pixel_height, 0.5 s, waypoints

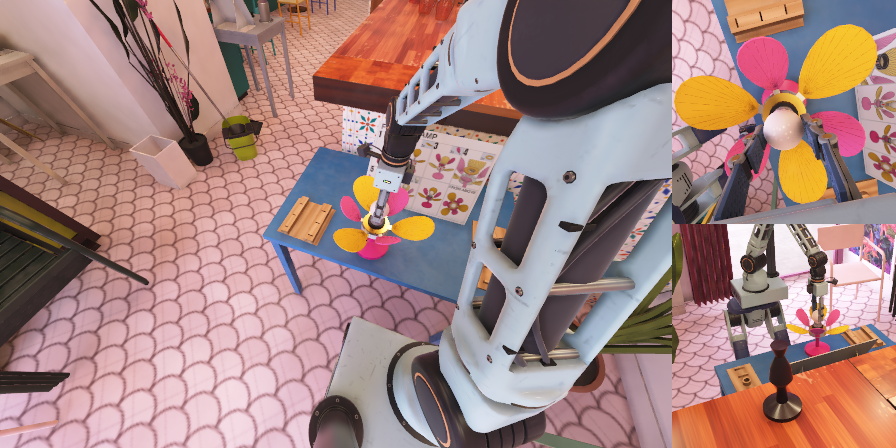R 131 515 408, -1 100 0, 35 0 94, 54. Base. Camera 731, 0 83 56, 100 0 0

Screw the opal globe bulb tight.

R379208213500629500494 B500500500
